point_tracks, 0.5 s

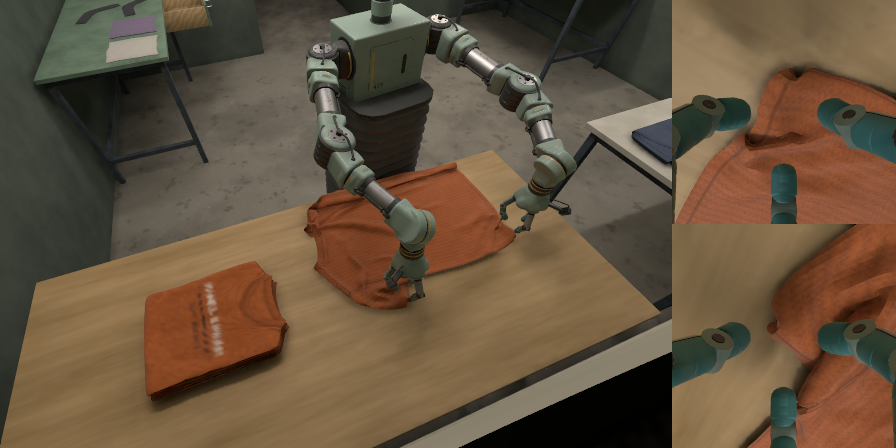R 199 177 899, 9 73 68, -35 -62 70, 48, tips 0 -32 146, 27 16 146, -28 16 146. L 575 -8 1030, 2 61 79, -15 79 -60, 48, tips 0 32 147, 27 -16 146, -28 -16 146. Base. Camera 893, -2 -61 -79
0: (409.7, 258.5, 0.817)
1: (412.9, 296.0, 0.876)
2: (400.6, 277.5, 0.923)
3: (0.000, -0.032, 0.146)
4: (0.027, 0.016, 0.146)
5: (-0.028, 0.016, 0.146)
10: (532.7, 195.0, 0.935)
11: (517.3, 228.9, 1.010)
12: (513.3, 212.2, 1.050)
13: (0.000, 0.032, 0.147)
14: (0.027, -0.016, 0.146)
15: (-0.028, -0.016, 0.146)
base: (0.000, 0.000, 0.000)

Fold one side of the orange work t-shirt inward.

0: (407.4, 264.3, 0.835)
1: (410.8, 300.5, 0.894)
2: (398.7, 282.3, 0.941)
4: (0.028, 0.016, 0.146)
10: (529.5, 202.9, 0.951)
11: (514.6, 235.7, 1.026)
12: (510.8, 219.1, 1.066)
13: (0.000, 0.032, 0.146)
14: (0.028, -0.016, 0.146)
base: (0.000, 0.000, 0.001)
